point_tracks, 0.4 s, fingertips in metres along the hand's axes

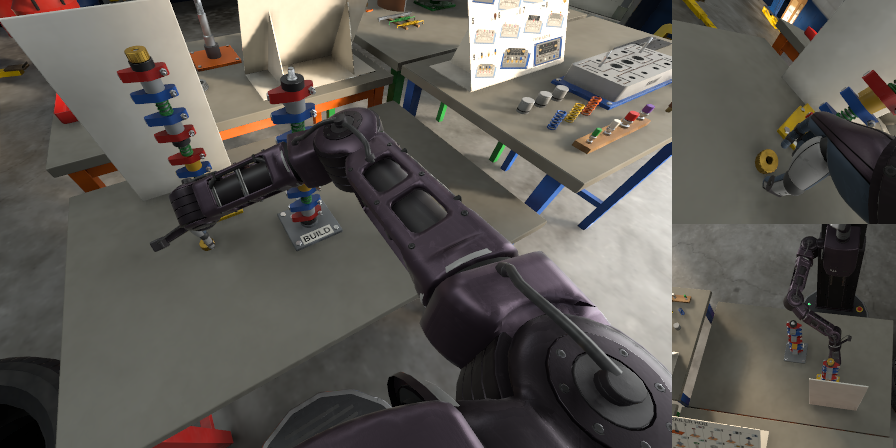R -290 26 627, 0 62 79, -62 -62 48, 28, tips 13 11 105, 13 65 105, 6 36 62, -8 34 55, -18 33 50. Base. Head -28 52. Camera 1265, 0 -61 -79
0: (180.9, 197.6, 0.533)
1: (208.5, 241.8, 0.616)
2: (200.0, 228.1, 0.639)
3 thumb: (0.013, 0.011, 0.105)
4 index: (0.013, 0.065, 0.105)
5 middle: (0.006, 0.036, 0.062)
6 ring: (-0.008, 0.034, 0.055)
7 little: (-0.018, 0.033, 0.050)
base: (0.000, 0.000, 0.000)
head: (-0.489, 0.908)

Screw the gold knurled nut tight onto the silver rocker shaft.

0: (183.0, 205.2, 0.546)
1: (209.0, 246.5, 0.631)
2: (201.8, 234.8, 0.650)
3 thumb: (0.013, 0.018, 0.104)
4 index: (0.013, 0.058, 0.105)
7 little: (-0.017, 0.033, 0.050)
head: (-0.488, 0.908)
